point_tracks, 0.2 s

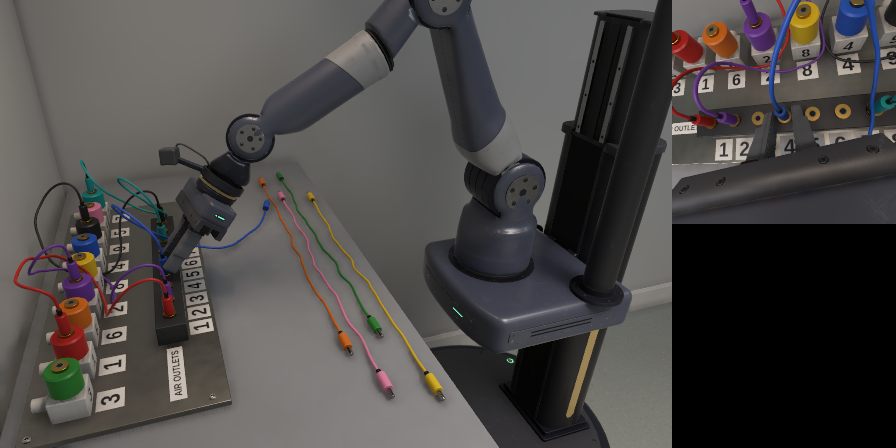R -253 54 812, -57 82 10, -47 -43 77, 21. Base. Camera 498, 0 -88 -48
0: (212.6, 193.7, 0.800)
1: (173.1, 264.7, 0.797)
2: (166.9, 252.0, 0.828)
base: (0.000, 0.000, 0.000)

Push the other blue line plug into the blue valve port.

0: (220.3, 179.5, 0.795)
1: (182.2, 251.4, 0.794)
2: (175.0, 238.9, 0.825)
